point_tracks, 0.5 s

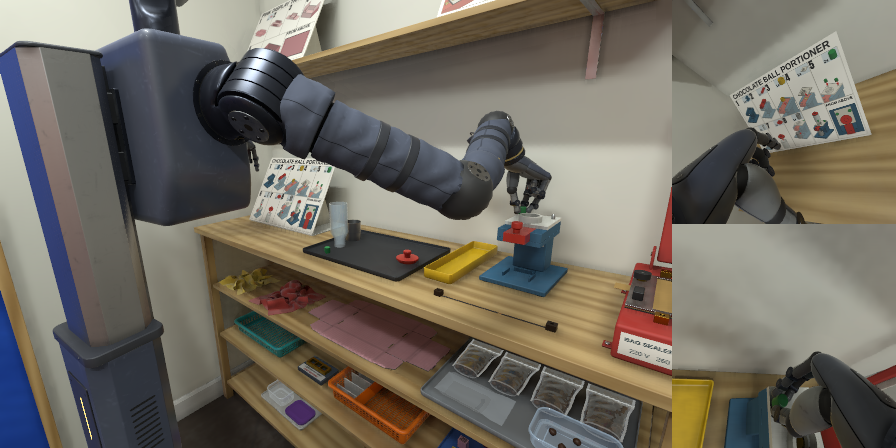R 462 -40 844, 5 97 25, 97 -10 21, 8, tips 15 34 124, 25 56 126, 6 59 124, -10 43 56, -22 42 51. L -298 -182 1154, 4 97 26, -31 26 -92, 72, tips 15 12 123, 15 -105 123, 6 -44 74, -10 -40 66, -21 -39 60. Base. Camera 348, -4 -97 -25
0: (525.7, 157.7, 0.814)
1: (516.2, 207.3, 0.841)
2: (525.9, 206.3, 0.847)
3: (0.015, 0.034, 0.124)
4: (0.025, 0.056, 0.126)
5: (0.006, 0.059, 0.124)
6: (-0.010, 0.043, 0.056)
7: (-0.022, 0.042, 0.051)
10: (243.3, 132.7, 1.123)
11: (239.6, 170.8, 1.112)
12: (254.3, 167.8, 1.196)
13: (0.015, 0.012, 0.123)
14: (0.015, -0.105, 0.123)
15: (0.006, -0.044, 0.074)
16: (-0.010, -0.040, 0.066)
17: (-0.021, -0.039, 0.060)
base: (0.000, 0.000, 0.000)

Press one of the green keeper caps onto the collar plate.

0: (525.0, 162.9, 0.817)
1: (517.0, 212.0, 0.845)
2: (523.9, 211.3, 0.849)
3: (0.018, 0.051, 0.118)
4: (0.022, 0.046, 0.122)
5: (0.006, 0.054, 0.122)
7: (-0.021, 0.042, 0.051)
10: (243.3, 132.7, 1.123)
11: (239.5, 170.8, 1.112)
12: (254.3, 167.8, 1.196)
13: (0.015, 0.013, 0.122)
15: (0.006, -0.044, 0.073)
